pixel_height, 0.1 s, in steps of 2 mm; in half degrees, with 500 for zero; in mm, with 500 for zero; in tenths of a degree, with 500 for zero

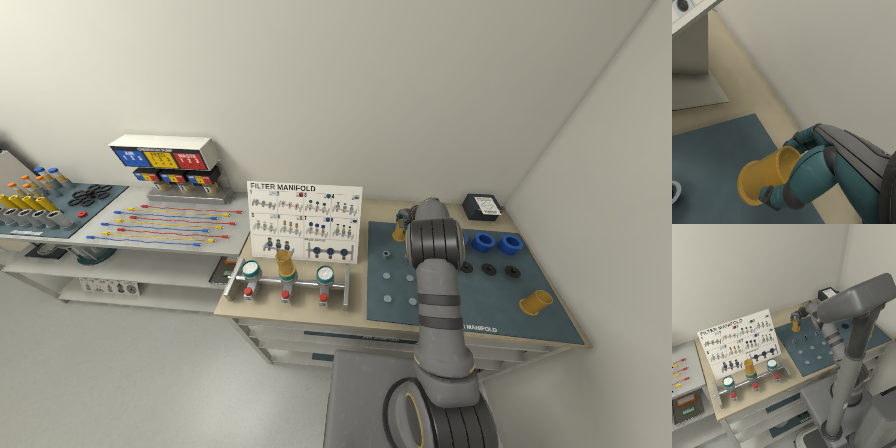R 258 646 593, 0 100 0, -15 0 99, 40, tips 13 12 104, 18 65 105, 3 65 105. Base. Camera 1551, 0 73 69, 100 0 0

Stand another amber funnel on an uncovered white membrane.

R390230463499477500485t500509499i500494499m500497499 B500500500
